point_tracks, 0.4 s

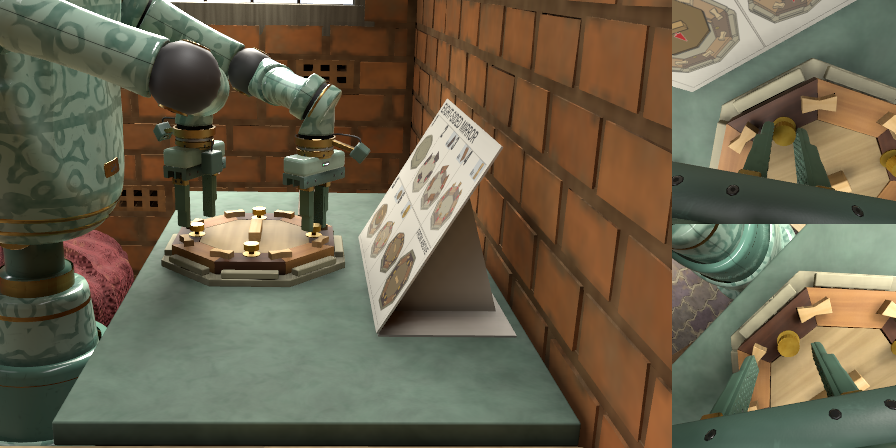R -237 -16 1356, -2 96 29, 46 -25 85, 60. L -38 -3 1378, -2 96 29, -62 22 -76, 24. Base. Camera 1284, 2 -96 -29
0: (193.8, 144.2, 1.321)
1: (181.5, 219.3, 1.322)
2: (209.8, 208.0, 1.391)
10: (313.9, 153.2, 1.342)
11: (304.7, 224.0, 1.361)
12: (320.7, 218.5, 1.394)
base: (0.000, 0.000, 0.000)

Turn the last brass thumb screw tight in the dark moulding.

0: (203.9, 149.7, 1.252)
1: (195.6, 229.7, 1.250)
2: (216.0, 216.0, 1.324)
10: (313.7, 153.5, 1.343)
11: (302.8, 221.2, 1.378)
12: (322.3, 221.7, 1.378)
